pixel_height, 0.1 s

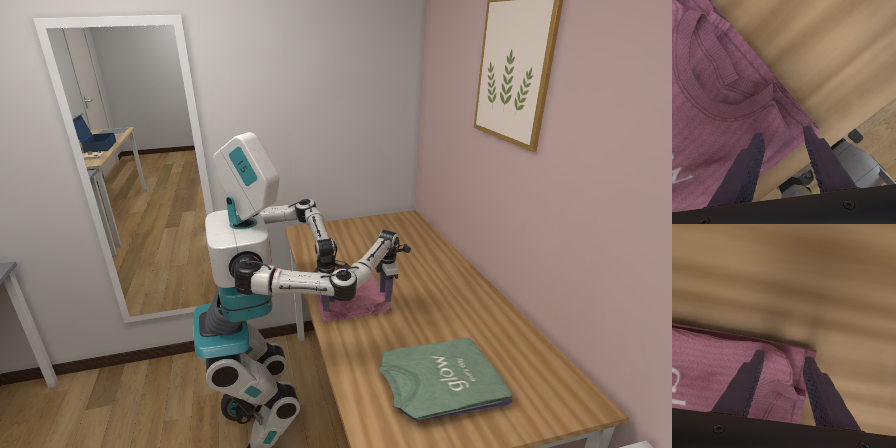R 171 992 1427, -1 100 7, 23 7 -97, 50. L -55 994 1374, 2 100 7, -35 7 -93, 50. Base. Camera 1050, -1 43 90, 100 3 0

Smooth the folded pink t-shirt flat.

R384295048500500500500 L328305047500500500500 B500500500
